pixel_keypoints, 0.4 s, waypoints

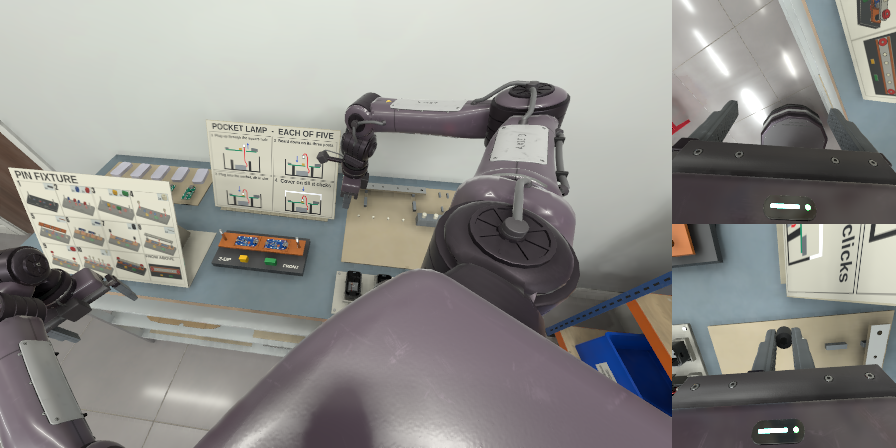R 32 -68 781, -12 60 79, 13 -78 61, 18. L -516 202 570, 0 62 79, 65 -60 47, 110. Base. Head -49 52. Camera 681, 0 -62 -79

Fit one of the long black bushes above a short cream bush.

R460427442460478455461470443 L223601500298602500235669500 B500500500
